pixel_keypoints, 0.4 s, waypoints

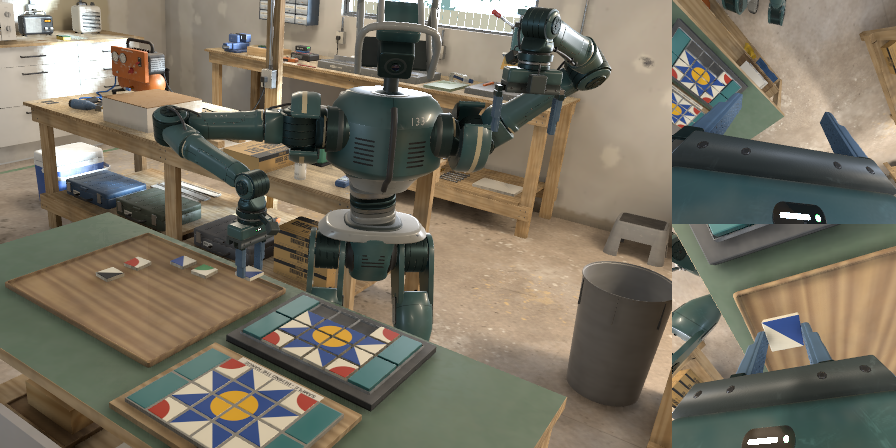R -203 105 1541, -8 93 37, -59 26 -76, 47. L 393 -204 1376, -7 93 36, 100 4 7, 110. Base. Camera 750, 7 -93 -37

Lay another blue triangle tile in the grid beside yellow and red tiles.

R473519451477586452460599454 L695268500 B500500500
